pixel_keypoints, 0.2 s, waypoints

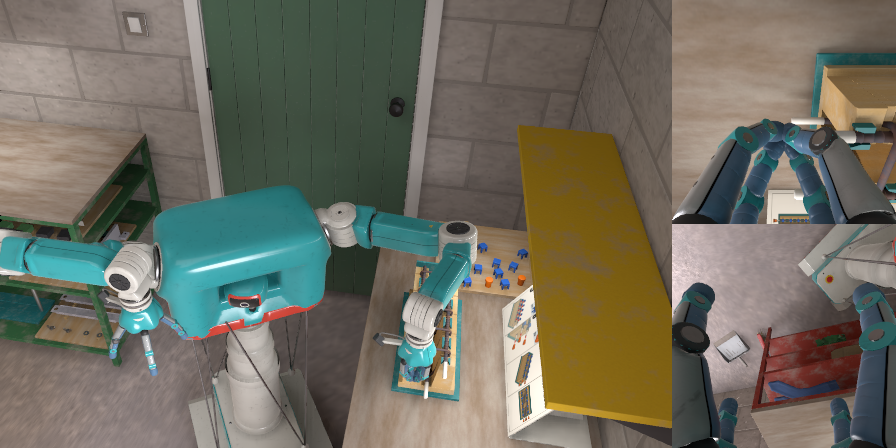R -393 252 1277, -1 78 63, 93 -21 29, 126, tips 0 -73 123, 72 0 123, 0 72 123, -72 0 123. L 180 352 1415, -1 78 62, -57 -52 64, 0, tips 0 5 123, 6 0 124, 0 -5 123, -6 0 124. Base. Camera 1287, 1 -78 -62

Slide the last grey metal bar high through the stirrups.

R303617501277690500348662500r500500500 L581672501572717503580729500t500475482i466500470m500533471r535500470
